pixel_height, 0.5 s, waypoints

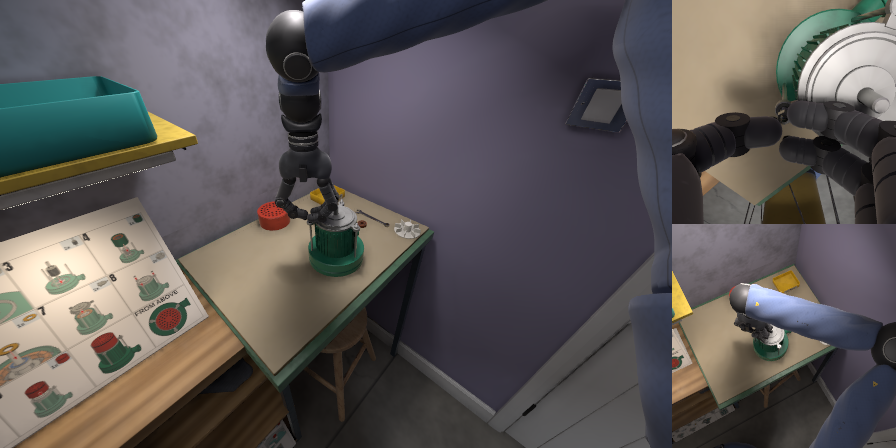R -66 365 520, 0 100 0, 100 0 -1, 0, tips 0 -13 159, 15 12 161, -15 7 159. Base. Head -8 36. Camera 536, 0 59 80, 100 0 0

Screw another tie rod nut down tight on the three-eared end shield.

R308218168500502500499t500503498i500495498m500500500 B500500500 E500500
